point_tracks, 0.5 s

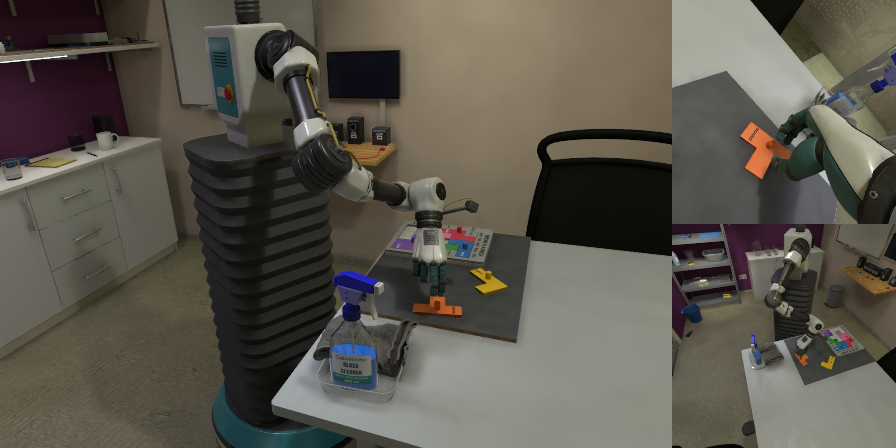R 236 148 1157, 5 92 39, -11 39 -91, 25, tips 15 27 124, 24 66 126, 7 67 125, -10 41 66, -21 39 60. Base. Camera 664, -5 -92 -38
0: (436.2, 239.4, 1.110)
1: (434.1, 280.6, 1.177)
2: (435.5, 290.2, 1.136)
3: (0.015, 0.027, 0.124)
4: (0.024, 0.066, 0.126)
5: (0.007, 0.067, 0.125)
6: (-0.010, 0.041, 0.066)
7: (-0.021, 0.039, 0.060)
base: (0.000, 0.000, 0.000)

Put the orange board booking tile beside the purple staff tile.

0: (437.3, 247.0, 1.100)
1: (435.7, 288.1, 1.167)
2: (436.0, 298.1, 1.127)
6: (-0.010, 0.040, 0.066)
